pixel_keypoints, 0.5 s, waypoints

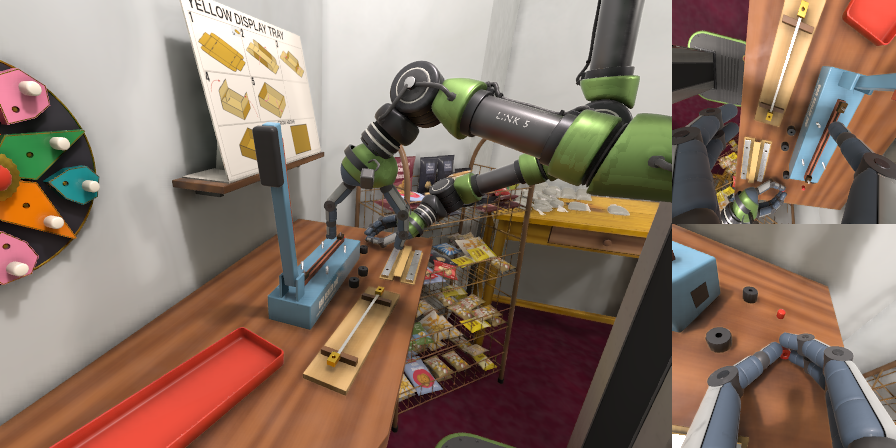R 100 34 942, -85 28 45, 16 -67 72, 1, tips 0 -10 145, 12 4 145, -12 11 148. L 50 18 568, -3 94 35, -98 -10 20, 101, tips 0 59 146, 12 -58 147, -12 -58 147. Base. Camera 382, 2 -94 -35

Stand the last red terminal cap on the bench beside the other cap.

R572503504533523507533518501t500505498i500500500m500490496 L532410500495509499561520501t500500500i500500500m500500500 B500500500
